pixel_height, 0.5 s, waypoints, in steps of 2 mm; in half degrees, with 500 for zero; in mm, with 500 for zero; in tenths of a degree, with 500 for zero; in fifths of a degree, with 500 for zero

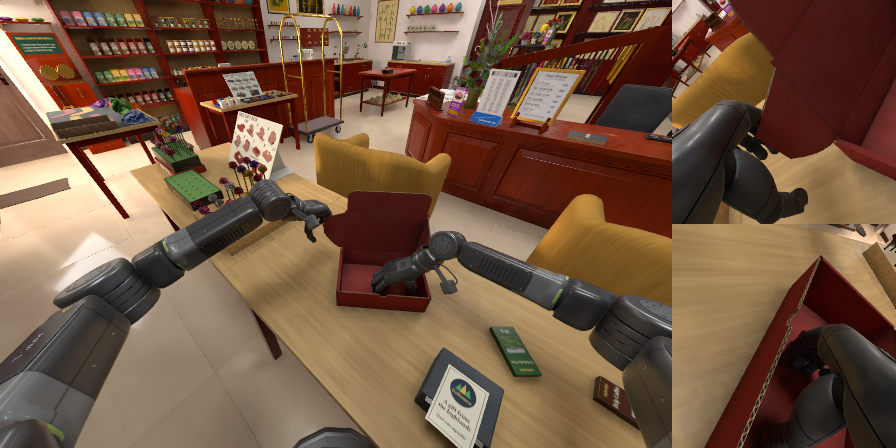R 167 580 371, 4 100 0, -100 4 9, 71, tips 15 4 124, 21 90 125, 4 89 125, -13 90 121, -28 90 109. L -47 447 497, 9 99 12, -63 15 -76, 47, tips 15 -16 124, 21 -78 126, 4 -78 125, -13 -78 122, -28 -80 109. Base. Head 2 38. Camera 1398, 0 64 77, 100 0 0

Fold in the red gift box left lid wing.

R392295407500500498501t500500500i500500500m499502501r500500500l500502500 L327247471529479480501t500499500i500500500m500500500r500500500l500500500 B500500500
